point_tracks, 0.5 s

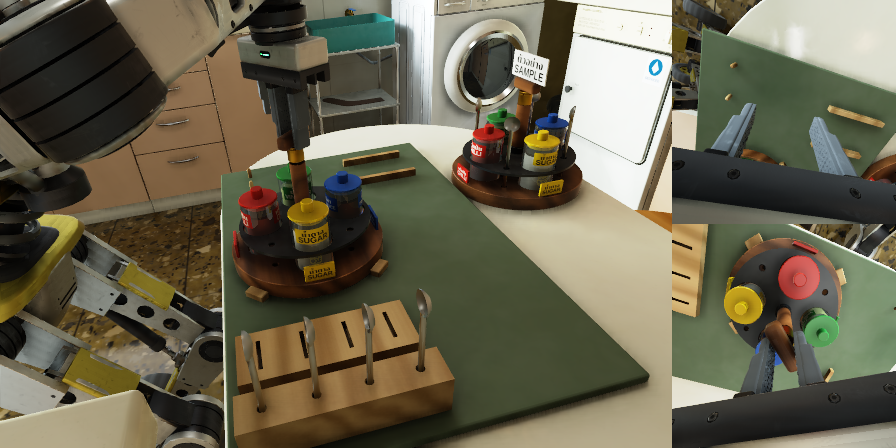R -56 -114 575, 8 84 54, -71 -33 62, 22. L -96 -227 834, 8 84 54, 95 -23 21, 59. Base. Camera 400, -8 -84 -53
0: (278.5, 37.0, 0.511)
1: (302.9, 138.6, 0.562)
2: (281.9, 132.1, 0.588)
10: (274.3, 34.6, 0.769)
11: (304.6, 98.9, 0.842)
12: (263.5, 106.2, 0.825)
base: (0.000, 0.000, 0.000)

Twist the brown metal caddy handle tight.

0: (278.4, 37.0, 0.511)
1: (295.3, 137.6, 0.567)
2: (289.1, 133.0, 0.583)
10: (274.4, 34.6, 0.769)
11: (304.7, 99.0, 0.842)
12: (263.6, 106.3, 0.825)
